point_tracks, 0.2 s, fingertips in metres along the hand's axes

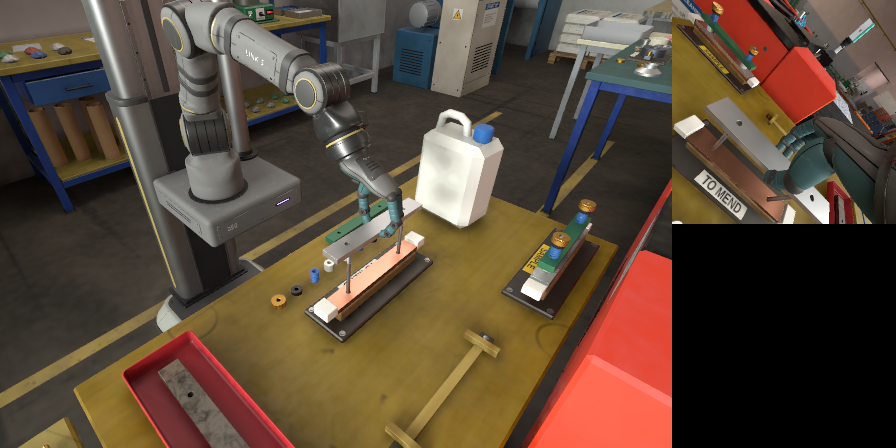R 64 0 603, -1 81 59, 72 41 -55, 25, tips 13 20 104, 19 57 105, 5 57 105. Base. Camera 497, 0 -81 -59
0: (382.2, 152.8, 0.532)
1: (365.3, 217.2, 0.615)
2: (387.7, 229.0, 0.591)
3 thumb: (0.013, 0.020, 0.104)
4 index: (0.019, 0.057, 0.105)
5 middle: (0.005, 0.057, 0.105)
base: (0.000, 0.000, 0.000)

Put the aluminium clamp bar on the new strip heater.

0: (382.8, 155.8, 0.534)
1: (369.7, 221.6, 0.613)
2: (384.8, 229.5, 0.597)
3 thumb: (0.015, 0.039, 0.099)
4 index: (0.019, 0.047, 0.103)
5 middle: (0.005, 0.047, 0.102)
